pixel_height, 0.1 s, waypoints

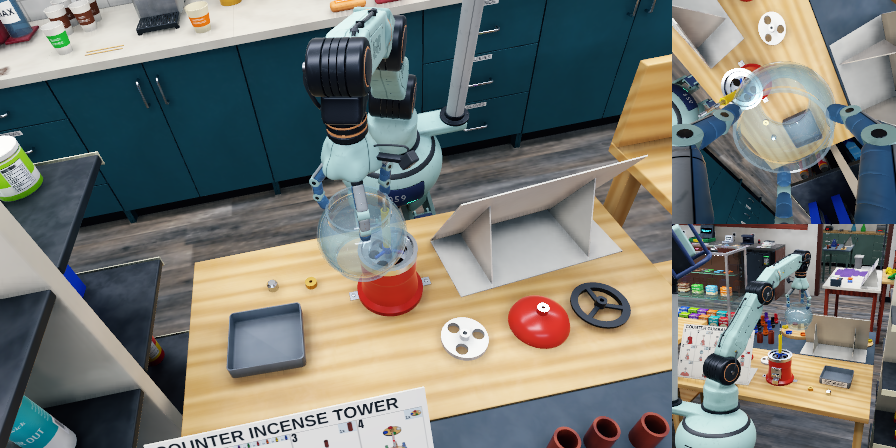R -29 533 570, 0 100 2, -78 1 -63, 104, tips 0 -61 147, 53 30 147, -50 29 147. Base. Camera 939, -8 70 71, 99 12 0

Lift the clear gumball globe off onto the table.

R355246337499500500485t500530497i462478493m537479492 B500500500
